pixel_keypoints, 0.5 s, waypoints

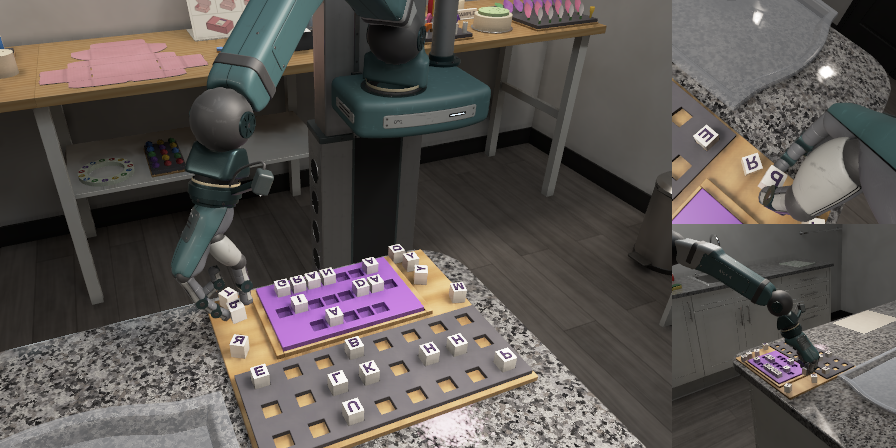R -134 104 749, 42 78 46, -81 56 -20, 8, tips 15 31 125, 16 63 126, 7 44 69. Base. Camera 561, 0 -84 -54

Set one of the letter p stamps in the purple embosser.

R394534441431607496423626490t500505499i501495499m500500500 B500500500
